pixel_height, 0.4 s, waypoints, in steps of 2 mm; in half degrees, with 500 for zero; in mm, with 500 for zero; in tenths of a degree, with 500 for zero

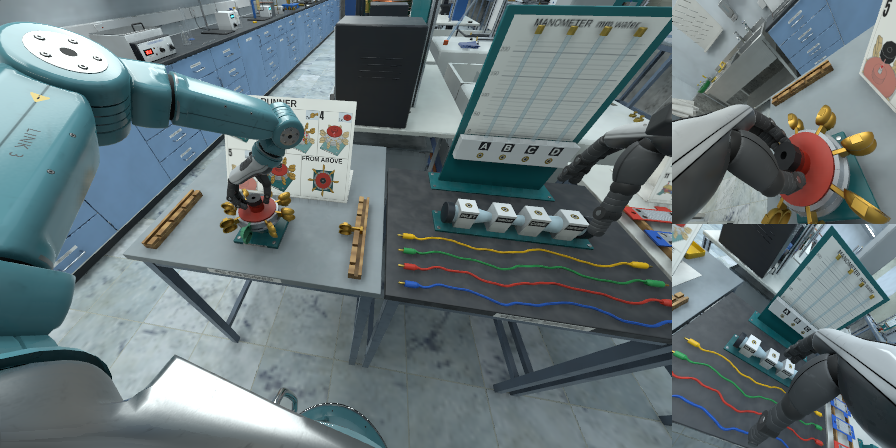R 354 217 250, 0 100 0, 34 0 94, 96, tips 15 -12 123, 21 106 124, 4 106 125. L -212 400 450, 0 100 -1, 98 1 19, 39, tips 16 -20 124, 21 -74 125, 4 -73 125. Base. Camera 1364, 0 74 68, 100 0 0

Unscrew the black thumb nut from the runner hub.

R581197574t500500500 L254200482500613498501t500500500i500500500m501500500 B500500500
